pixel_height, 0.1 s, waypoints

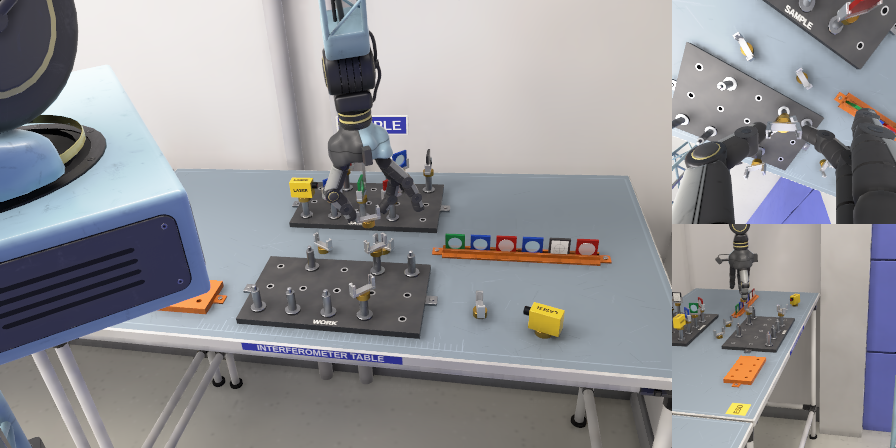R 4 580 1012, 4 100 1, 97 -4 24, 42, tips 0 -34 176, 30 102 174, 0 31 178, -30 94 176. Base. Camera 737, -5 52 85, 100 10 0

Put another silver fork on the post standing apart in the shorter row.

R334207159499485501485t500513497i500507496m500480494r500501500 B499500500
